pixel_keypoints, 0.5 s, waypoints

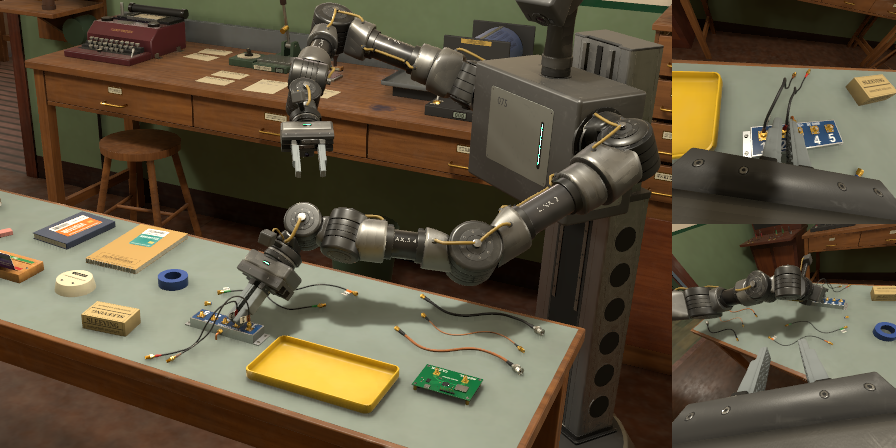R -53 -112 1902, 9 78 -62, -99 3 -11, 40. L -176 166 1646, -57 77 -27, -71 -30 64, 8. Camera 849, 2 -92 -40

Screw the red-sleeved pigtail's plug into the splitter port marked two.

R469356500488418500459419500 L448564492397629505407644496
